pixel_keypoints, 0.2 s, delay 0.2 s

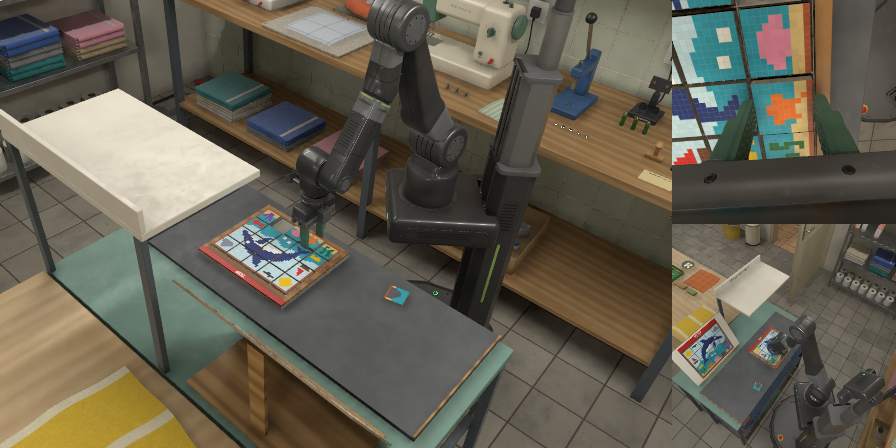R -61 36 1583, -6 77 64, 64 -46 62, 47. Base. Camera 1081, 6 -77 -63

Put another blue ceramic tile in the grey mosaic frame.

R477464501465532498486509503 B500500500
